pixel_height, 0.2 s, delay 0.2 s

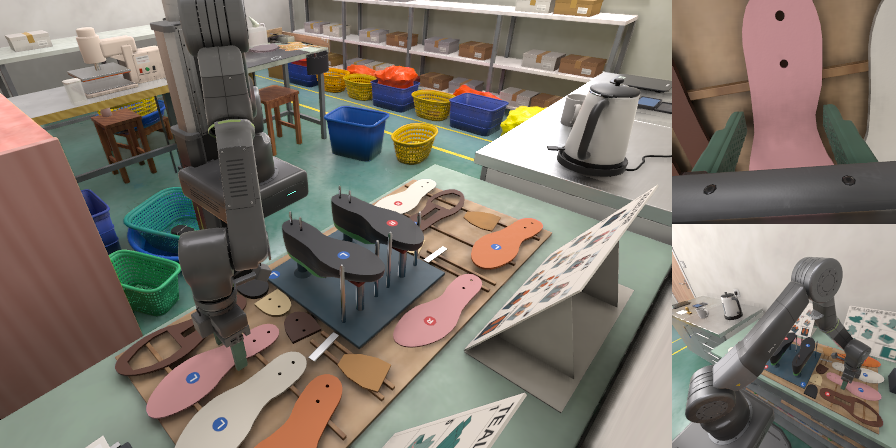R -216 622 512, 0 100 1, 65 1 -76, 65. Base. Camera 650, -2 56 83, 100 3 0

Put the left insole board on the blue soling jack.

R230348027500500500500 B500500500
